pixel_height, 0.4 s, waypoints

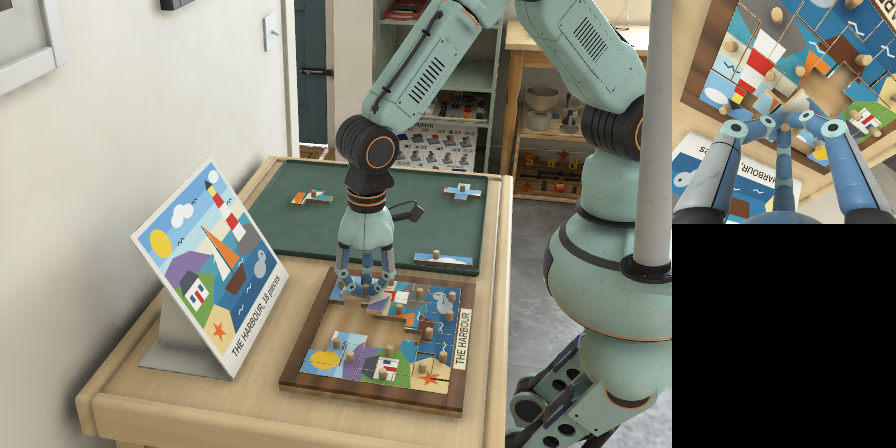R 43 649 979, 0 100 1, -11 1 -99, 7, tips 0 -10 146, 10 6 146, -11 6 146. Base. Camera 729, 0 48 88, 100 1 0

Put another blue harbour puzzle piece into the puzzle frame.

R360305066500483500493t500507497i491495495m510494495 B500500500
